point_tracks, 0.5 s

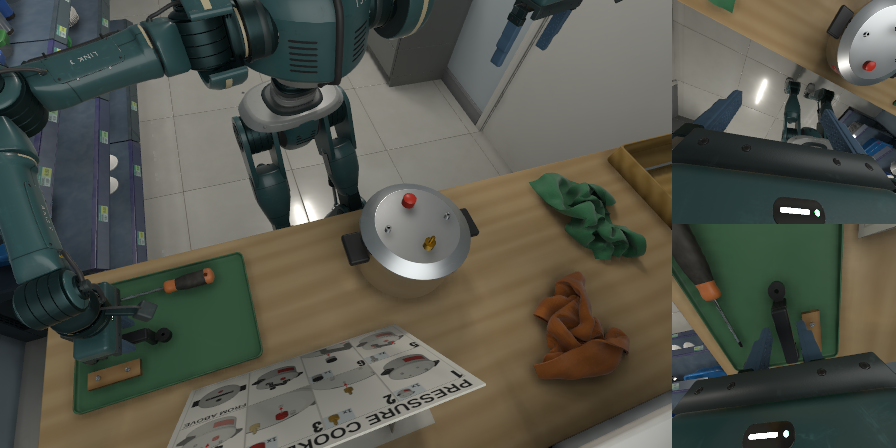R -379 202 617, -7 51 86, 32 83 -46, 35. L 338 -318 620, -7 51 86, -86 41 -32, 110. Base. Camera 1552, 7 -51 -86
0: (89.4, 316.6, 0.514)
1: (125.0, 320.0, 0.630)
2: (126.1, 349.8, 0.604)
10: (563.8, -26.9, 0.517)
11: (495.8, 57.4, 0.600)
12: (544.9, 39.9, 0.641)
base: (0.000, 0.000, 0.000)

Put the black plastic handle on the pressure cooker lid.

0: (90.4, 322.1, 0.532)
1: (124.7, 324.5, 0.648)
2: (125.9, 353.5, 0.622)
10: (563.8, -26.7, 0.517)
11: (495.8, 57.6, 0.599)
12: (544.9, 40.1, 0.640)
